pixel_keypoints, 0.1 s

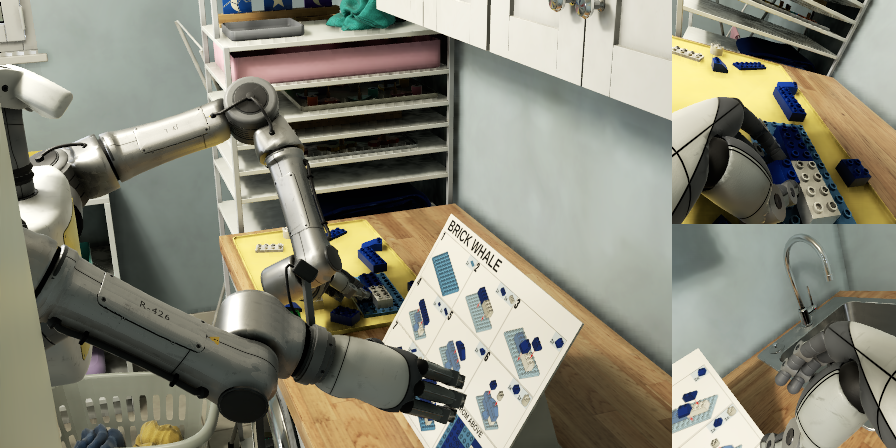R 110 183 1038, 55 28 78, 76 20 -61, 49, tips 13 18 134, 25 83 135, 7 84 136, -11 84 131. L 57 139 1747, 81 43 40, 26 35 -90, 6, tips 18 -43 130, 16 -84 133, 7 -47 71, -11 -45 63. Base. Camera 796, -4 -93 -36

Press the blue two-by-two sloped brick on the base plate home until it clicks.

R540705501569717499615742502t500500500i500500500m500500499r500501500 L479574503529614504526608501t505461473i513567462m500500498r500499498
